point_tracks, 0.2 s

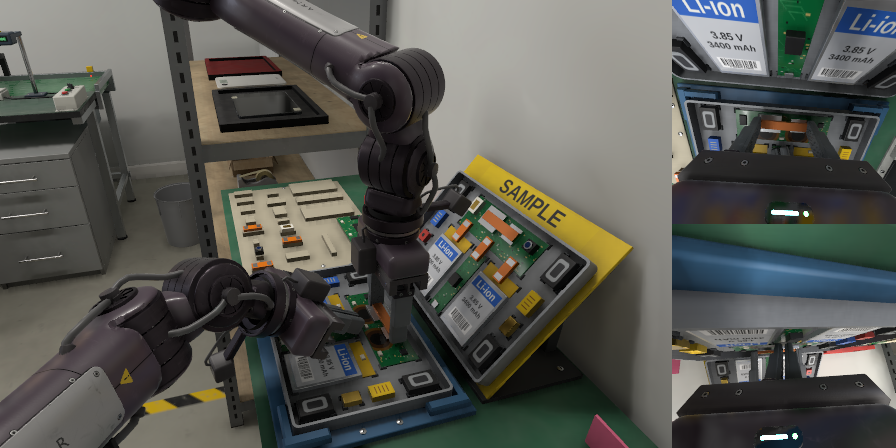R 19 124 576, 68 28 68, -55 -41 72, 3. L 65 116 586, 0 88 48, 28 46 -84, 65. Base. Camera 399, 0 -88 -47
0: (277.1, 306.3, 0.495)
1: (354.9, 326.1, 0.568)
2: (344.7, 315.9, 0.584)
10: (390.6, 231.7, 0.529)
11: (398.7, 334.4, 0.550)
12: (373.9, 293.3, 0.622)
base: (0.000, 0.000, 0.000)

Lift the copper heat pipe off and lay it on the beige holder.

0: (276.9, 320.7, 0.501)
1: (352.6, 344.2, 0.572)
2: (340.9, 332.3, 0.592)
10: (391.7, 224.7, 0.527)
11: (397.9, 325.5, 0.552)
12: (376.3, 290.6, 0.615)
